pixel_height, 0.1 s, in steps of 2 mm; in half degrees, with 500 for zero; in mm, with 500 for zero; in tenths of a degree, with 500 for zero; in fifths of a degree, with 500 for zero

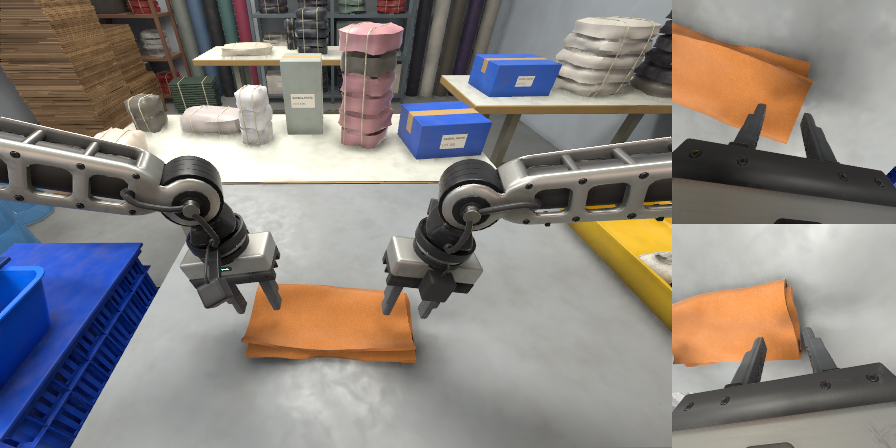R 107 380 254, -17 99 -1, 99 17 1, 48. L -120 379 262, 17 99 0, -99 17 0, 46. Base. Head 0 40. Camera 1175, 0 65 76, 100 0 0

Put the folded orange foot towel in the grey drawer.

R403310392500500500500 L258306392500500500500 E500499
